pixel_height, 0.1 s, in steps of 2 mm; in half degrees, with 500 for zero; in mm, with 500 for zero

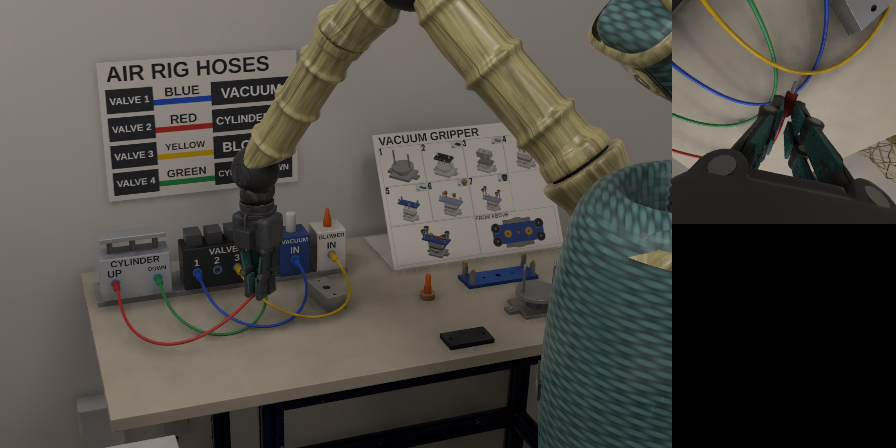R -139 800 1607, 1 100 -1, 85 -1 -53, 12. Camera 1745, 0 39 92, 100 0 0

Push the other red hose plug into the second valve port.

R245278472501470501488
